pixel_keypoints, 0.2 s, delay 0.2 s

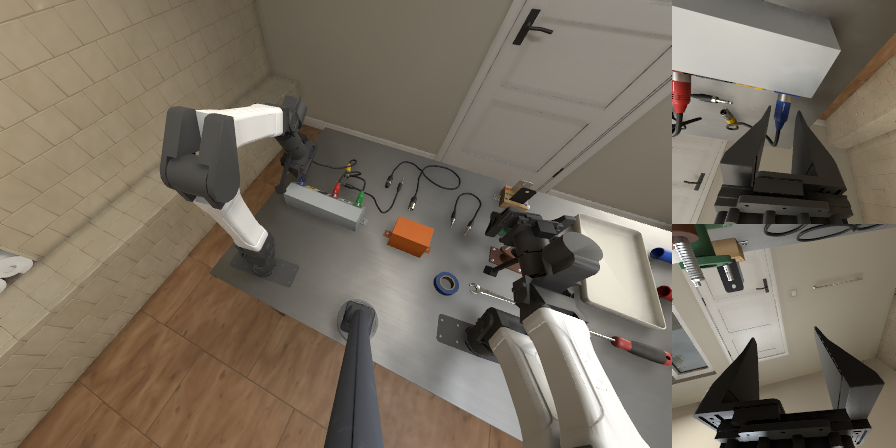R 446 -14 576, 26 -77 58, -97 -19 17, 75. L -119 -159 752, 17 20 97, -91 -36 23, 33. Camera 630, 0 -52 -85

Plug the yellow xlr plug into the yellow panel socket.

R681550500 L457376473462405476477412475
